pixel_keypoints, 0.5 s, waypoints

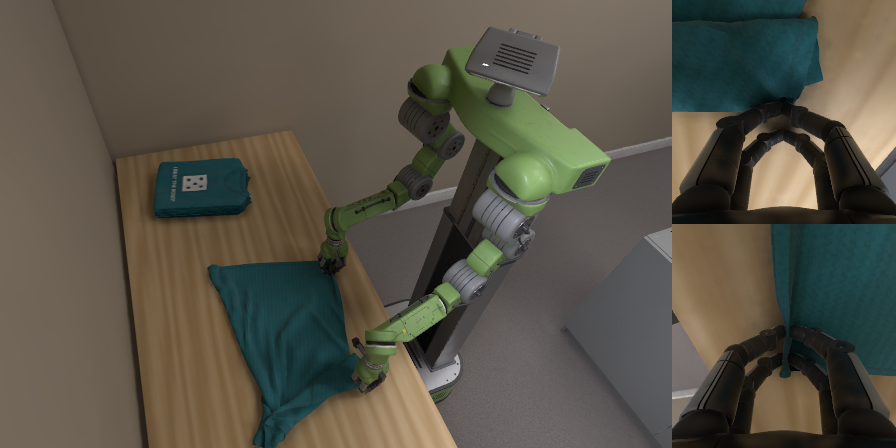R -16 155 1594, -9 67 74, -97 10 -21, 0, tips 19 -4 148, 18 13 147, -18 10 147, -18 -5 147. L 91 468 1325, -9 67 74, 83 -36 42, 0, tips 18 2 145, 18 -8 145, -18 -5 146, -18 4 146. Base. Camera 2100, 8 -67 -74

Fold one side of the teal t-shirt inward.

R498532502496564501494564502t500528482i500461476m500463476r500537474 L540721487536745488531750488t500477485i500533478m500536476r500465475 B500500500
